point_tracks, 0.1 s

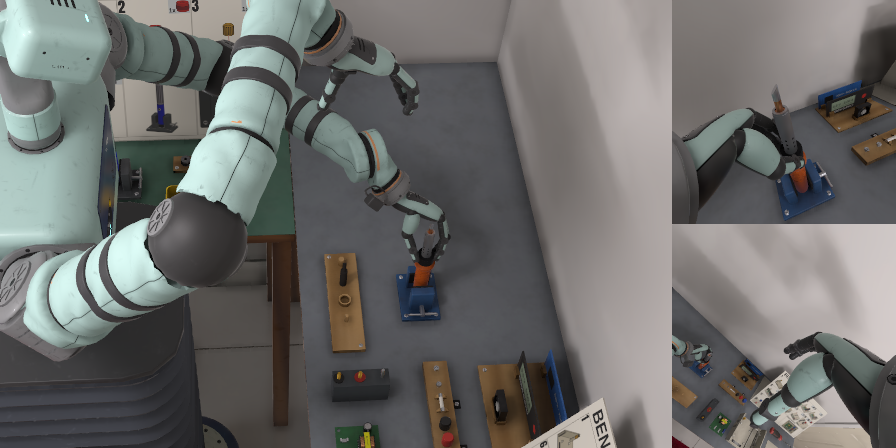R 35 -144 1268, -5 60 80, 100 -3 8, 81, tips 13 -10 103, 18 89 104, 3 90 105. L 150 50 1769, 4 93 37, -99 9 -12, 18, tips 17 -22 104, 19 -54 105, 3 -51 104. Base. Camera 1561, 4 -60 -80
0: (371.8, 26.3, 1.173)
1: (322.3, 103.0, 1.264)
2: (406.2, 100.8, 1.272)
3: (0.013, -0.010, 0.103)
4: (0.018, 0.089, 0.104)
5: (0.003, 0.090, 0.105)
10: (424.3, 184.9, 1.725)
11: (414.0, 254.0, 1.767)
12: (436.4, 251.8, 1.771)
13: (0.017, -0.022, 0.104)
14: (0.019, -0.054, 0.105)
15: (0.003, -0.051, 0.104)
base: (0.000, 0.000, 0.000)

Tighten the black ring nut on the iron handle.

0: (371.5, 26.3, 1.172)
1: (322.0, 103.1, 1.264)
2: (405.9, 100.9, 1.272)
10: (424.3, 184.2, 1.723)
11: (417.3, 253.1, 1.765)
12: (431.7, 251.9, 1.768)
13: (0.018, -0.022, 0.104)
14: (0.019, -0.053, 0.105)
15: (0.003, -0.050, 0.104)
